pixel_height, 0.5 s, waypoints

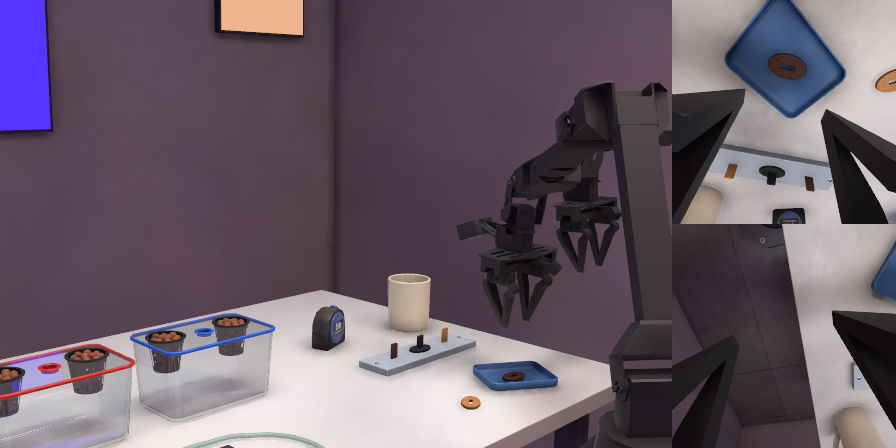R 423 283 1365, 4 100 -2, -68 1 -73, 66. L 277 344 1244, -5 100 4, -73 -1 -68, 54. Camera 446, 0 16 99, 100 -1 0

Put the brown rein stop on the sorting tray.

done
